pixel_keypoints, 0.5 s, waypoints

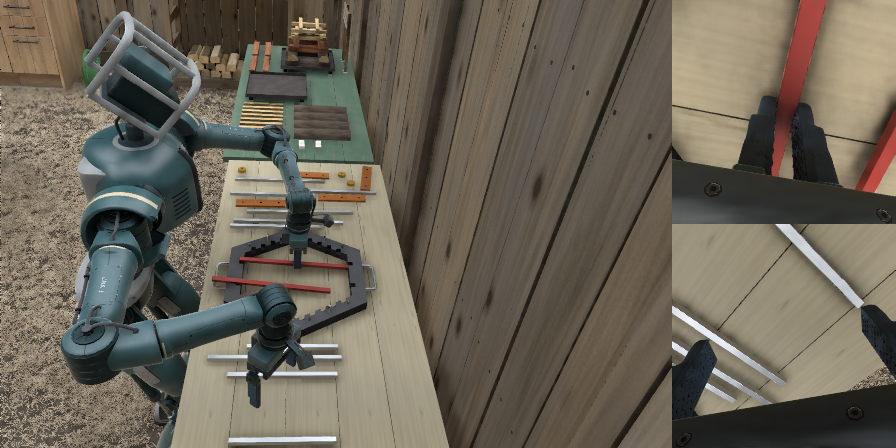R -124 312 1079, -8 80 59, -52 47 -72, 110. L -111 109 1547, -7 81 59, 6 59 -80, 14. Base. Camera 1037, 7 -81 -59

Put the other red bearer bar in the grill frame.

R438670500 L463508503462561506462554499 B500500500
